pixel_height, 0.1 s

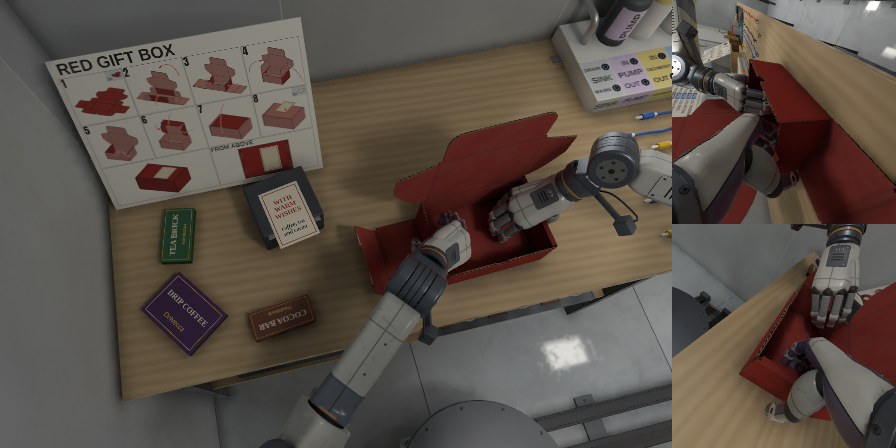R 359 901 348, 8 100 2, -96 8 -28, 65, tips 15 6 125, 22 86 126, 4 86 125, -12 88 122, -27 90 109. L 180 875 318, -21 77 60, -96 -6 -26, 37, tips 15 -18 124, 19 -68 126, 6 -71 127, -12 -70 122, -29 -70 110. Base. Camera 921, 0 93 37, 100 0 0

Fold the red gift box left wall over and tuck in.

R518230009500501497506t500500500i498506500m499506501r500500500l500500500 L433236073480499491497t500496500i500497500m499500498r500499500l501497499 B500500500
